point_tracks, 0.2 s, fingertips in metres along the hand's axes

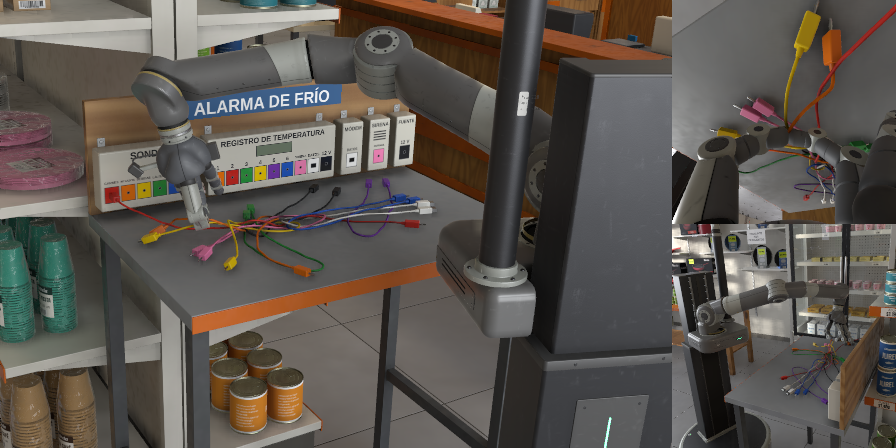R -250 -1 1732, 21 88 41, -10 -40 91, 0, tips 0 -5 156, 30 125 157, 0 12 157, -30 126 156. Camera 687, 4 -93 -36
0: (185.1, 165.0, 1.682)
1: (202.8, 224.9, 1.722)
2: (203.0, 220.6, 1.741)
3 thumb: (0.000, -0.005, 0.156)
4 index: (0.030, 0.125, 0.157)
5 middle: (0.000, 0.012, 0.157)
6 ring: (-0.030, 0.126, 0.156)

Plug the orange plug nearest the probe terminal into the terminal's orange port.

0: (181.7, 168.9, 1.661)
1: (199.7, 229.5, 1.701)
2: (200.0, 225.1, 1.719)
3 thumb: (0.000, 0.014, 0.141)
4 index: (0.030, 0.127, 0.155)
5 middle: (0.000, -0.019, 0.136)
